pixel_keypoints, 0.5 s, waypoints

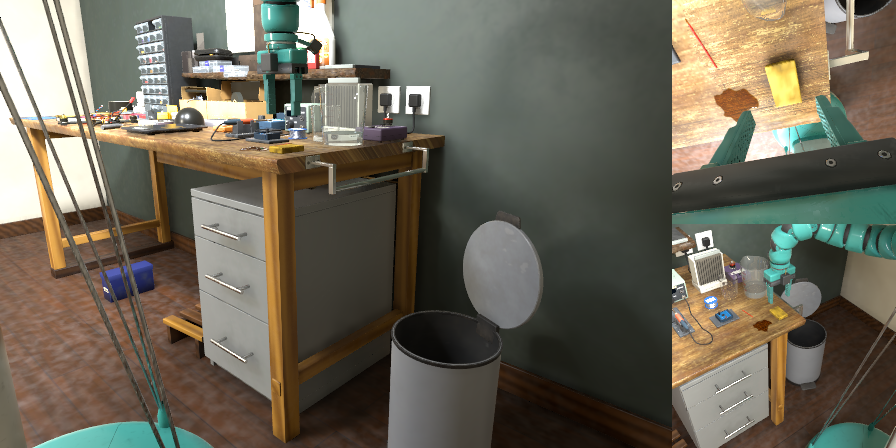R -115 -250 1029, 0 96 28, 74 19 -65, 70. Camera 892, 0 -96 -28

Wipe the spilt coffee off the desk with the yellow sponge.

R447286517437368514462372520
